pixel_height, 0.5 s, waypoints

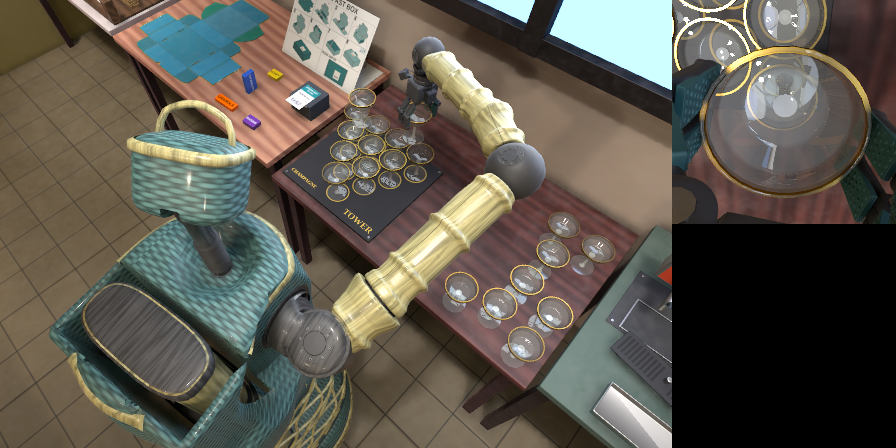R 225 1009 1025, -1 100 0, 86 1 50, 90. Base. Camera 1279, -3 85 53, 100 3 0

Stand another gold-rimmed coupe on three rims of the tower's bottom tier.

R385106264500509501490 B500500500
